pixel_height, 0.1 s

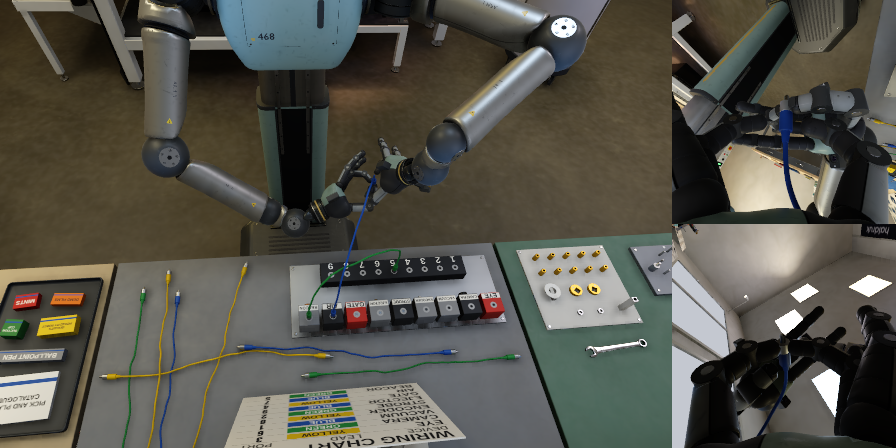R 143 819 692, 87 -31 37, -46 -26 85, 6, tips 0 -13 130, 23 78 145, 0 11 130, -23 78 145. L 136 807 689, -39 78 49, -34 37 -87, 31, tips 0 25 129, 23 -103 129, 0 -24 131, -23 -103 129. Base. Camera 1049, 4 83 56, 100 -5 0

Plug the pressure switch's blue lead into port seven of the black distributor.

R374181231500500500494t500516490i500500500m500473477r500500500 L372179242500500500490t500495500i500500501m500505500r500500500 B500500500
